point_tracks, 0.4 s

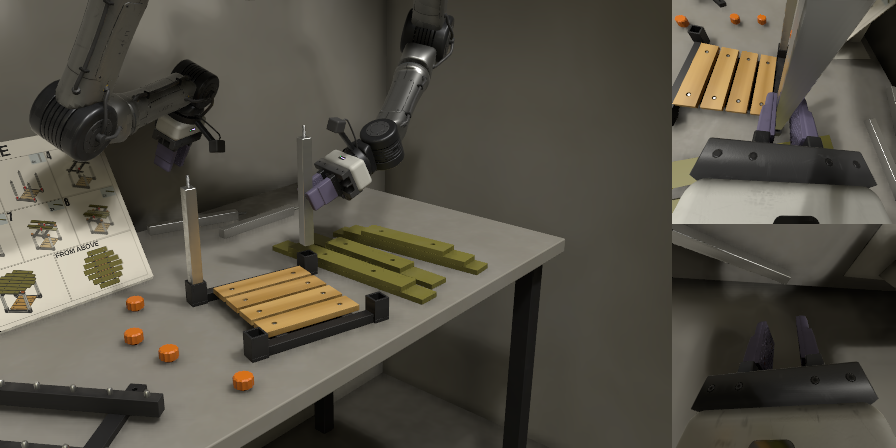R -336 -130 1549, -37 79 48, -41 32 -85, 30. L -45 -50 1381, -76 57 -31, -54 -28 79, 19. Base. Camera 1317, -1 -94 -35
0: (185.2, 107.1, 1.491)
1: (176.0, 155.6, 1.570)
2: (161.1, 161.9, 1.527)
10: (360.1, 159.0, 1.418)
11: (304.6, 192.7, 1.396)
12: (315.8, 198.3, 1.365)
base: (0.000, 0.000, 0.000)

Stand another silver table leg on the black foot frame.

0: (212.9, 121.7, 1.595)
1: (191.8, 170.5, 1.646)
2: (192.9, 177.1, 1.600)
10: (360.2, 158.9, 1.418)
11: (306.0, 193.2, 1.393)
12: (314.6, 197.5, 1.369)
